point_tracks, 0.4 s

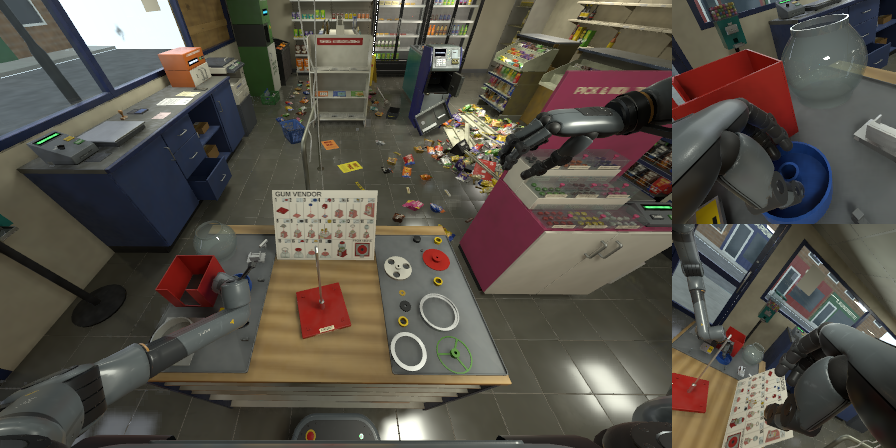R 360 -112 440, -39 58 72, -90 -40 -16, 33, tips 17 22 124, 26 71 125, 6 71 125, -13 40 67. L -378 220 844, 3 34 94, 96 25 -12, 36, tips 17 -21 124, 26 -73 124, 6 -73 125, -13 -40 67. Base. Head 0 46. Camera 811, 0 -70 -72
0: (592.6, 108.0, 0.354)
1: (528.5, 171.6, 0.444)
2: (508.0, 159.7, 0.436)
3: (0.017, 0.022, 0.124)
4: (0.026, 0.071, 0.125)
5: (0.006, 0.071, 0.125)
6: (-0.013, 0.040, 0.067)
10: (218.2, 277.9, 0.731)
11: (241.4, 283.5, 0.840)
12: (227.9, 279.2, 0.847)
13: (0.017, -0.021, 0.124)
14: (0.026, -0.073, 0.124)
15: (0.006, -0.073, 0.125)
16: (-0.013, -0.040, 0.067)
base: (0.000, 0.000, 0.000)
head: (0.000, 0.802)

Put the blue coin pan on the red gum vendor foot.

0: (592.7, 108.0, 0.354)
1: (528.5, 171.6, 0.444)
2: (508.0, 159.7, 0.436)
4: (0.026, 0.072, 0.125)
10: (220.3, 281.1, 0.745)
11: (243.0, 286.1, 0.855)
12: (229.6, 281.9, 0.861)
13: (0.017, -0.020, 0.124)
16: (-0.013, -0.040, 0.066)
